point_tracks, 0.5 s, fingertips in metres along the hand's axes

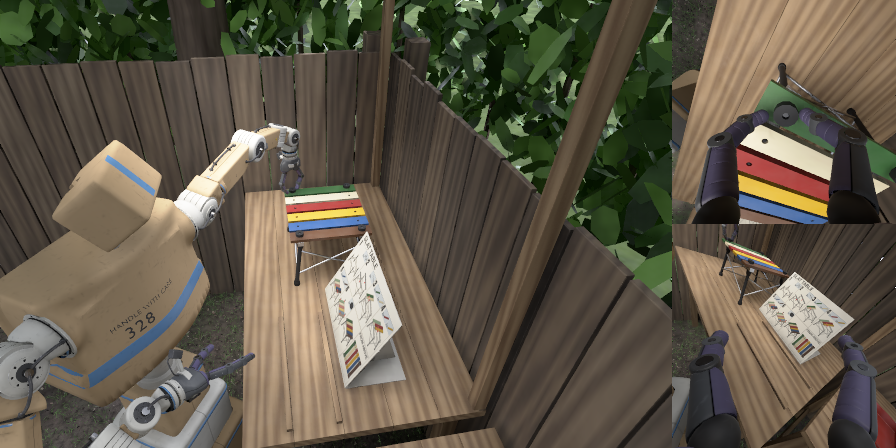R -263 315 1011, 54 -31 78, 81 -4 -58, 126, tips 0 -74 146, 0 74 147. L -183 -147 1724, -1 80 60, 73 -40 55, 36, tips 0 26 146, 0 -26 147. Base. Camera 1151, 1 -80 -60
0: (186.6, 381.9, 0.917)
1: (208.2, 348.1, 1.053)
2: (247.8, 356.6, 0.968)
3 thumb: (0.000, -0.074, 0.146)
4 index: (0.000, 0.074, 0.147)
10: (289.4, 162.1, 1.653)
11: (296.2, 185.3, 1.740)
12: (285.7, 190.1, 1.709)
13 thumb: (0.000, 0.026, 0.146)
14 index: (0.000, -0.026, 0.147)
base: (0.000, 0.000, 0.000)

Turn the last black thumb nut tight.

0: (186.6, 381.9, 0.917)
1: (208.2, 348.1, 1.053)
2: (247.8, 356.5, 0.968)
10: (289.2, 162.0, 1.653)
11: (289.3, 184.3, 1.745)
12: (292.6, 191.1, 1.703)
